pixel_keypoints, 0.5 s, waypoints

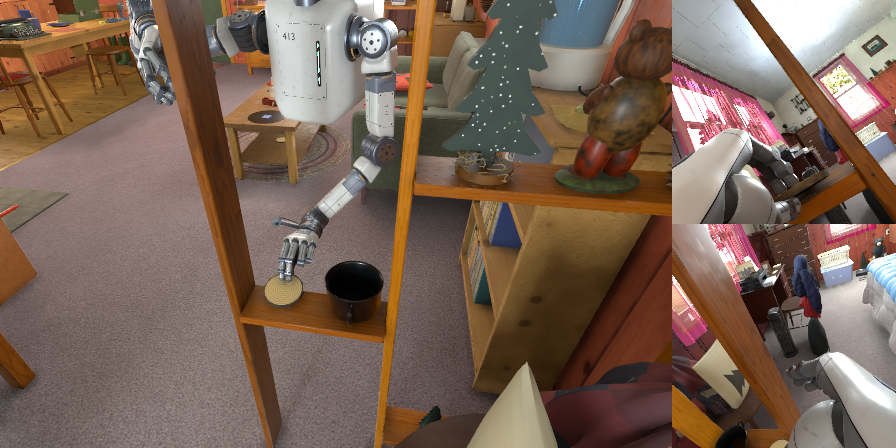R -275 -276 715, 78 61 11, -34 58 -74, 96, tips 15 -12 123, 21 106 124, 4 106 125, -13 107 122, -28 104 102. L -114 123 871, -17 91 -37, 8 39 92, 8, tips 15 -36 124, 24 -58 125, 6 -59 125, -10 -40 66, -21 -39 59. Camera 1270, -1 -81 -58

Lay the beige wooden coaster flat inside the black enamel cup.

R304221500 L465454396459534423456534428t502484494i498510497m499509496r500500495l501499496
